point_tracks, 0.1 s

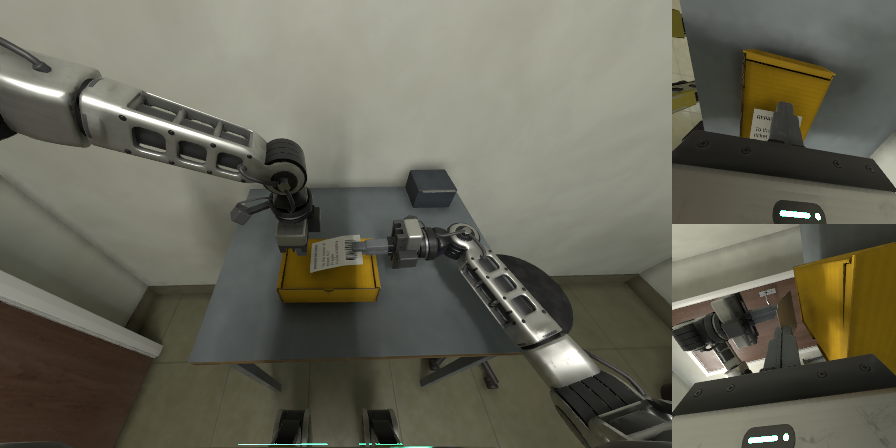R 46 51 474, -100 7 6, 9 67 74, 0. L -73 54 475, 0 64 77, -1 -77 64, 0. Base. Head 0 48. Camera 1309, 0 -67 -74
0: (414.4, 243.4, 0.467)
1: (356.7, 244.4, 0.467)
2: (356.9, 249.9, 0.481)
10: (292.2, 209.4, 0.383)
11: (301.1, 244.3, 0.482)
12: (300.3, 252.3, 0.469)
base: (0.000, 0.000, 0.000)
head: (-0.001, 0.837)

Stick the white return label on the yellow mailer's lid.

0: (407.9, 247.7, 0.479)
1: (351.5, 248.8, 0.479)
2: (351.9, 254.0, 0.494)
10: (299.7, 214.7, 0.392)
11: (307.0, 247.9, 0.491)
12: (306.4, 255.8, 0.478)
